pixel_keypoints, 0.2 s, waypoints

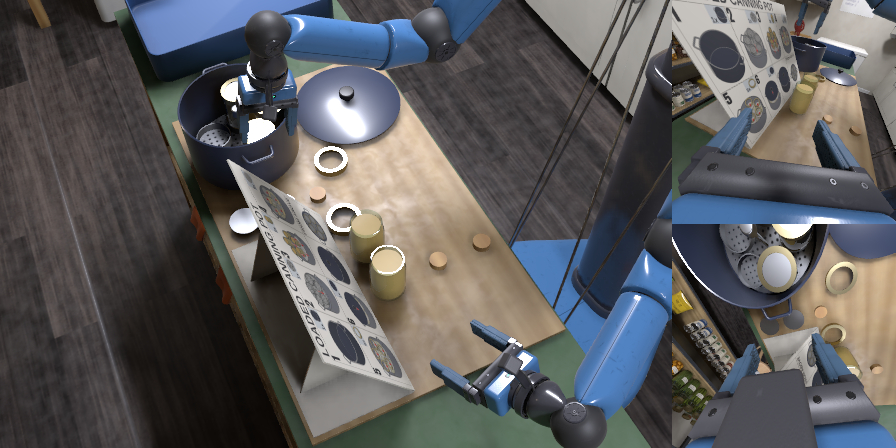R -128 -174 1425, -8 59 80, 96 -18 23, 76. L 195 198 1226, -64 -36 68, 72 -60 35, 86. Base. Camera 1288, -6 -57 -82

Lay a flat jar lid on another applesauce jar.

R430284504404361504454350504 L679734501640647502597713501 B498464499
